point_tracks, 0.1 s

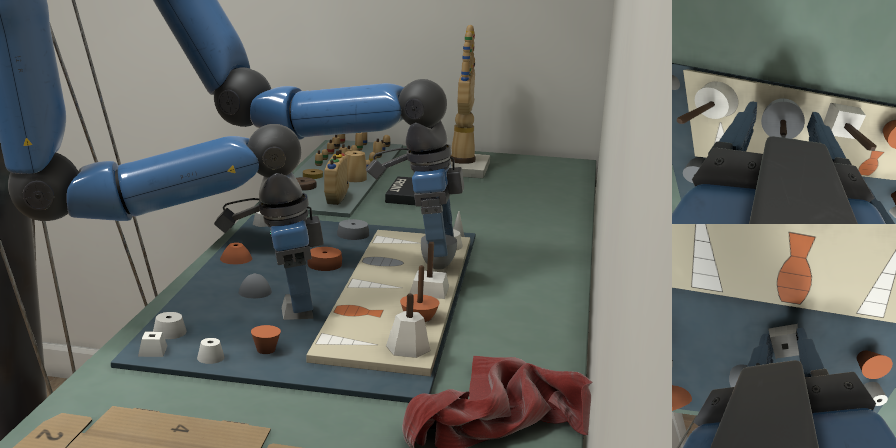R -51 106 1511, 15 93 34, 11 32 -94, 37. L 168 26 1657, 16 95 28, -22 31 -92, 74. Base. Camera 1382, 1 -95 -32
0: (285.8, 219.4, 1.471)
1: (298.1, 288.4, 1.538)
2: (301.4, 303.6, 1.484)
10: (430.3, 167.1, 1.624)
11: (436.3, 249.1, 1.614)
12: (443.7, 229.9, 1.701)
base: (0.000, 0.000, 0.000)

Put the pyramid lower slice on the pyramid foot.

0: (286.5, 212.4, 1.468)
1: (299.1, 282.7, 1.533)
2: (302.0, 296.1, 1.484)
10: (424.1, 165.3, 1.625)
11: (430.1, 247.3, 1.615)
12: (437.9, 228.1, 1.703)
